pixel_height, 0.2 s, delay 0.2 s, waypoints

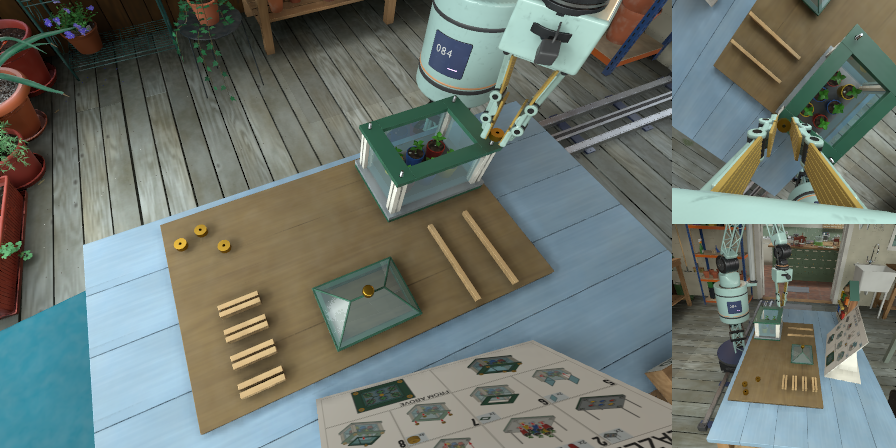R 317 487 499, 0 100 0, -82 0 57, 25. Base. Camera 680, -1 86 50, 100 1 0

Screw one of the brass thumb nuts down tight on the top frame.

R496132182500502500476 B500500500
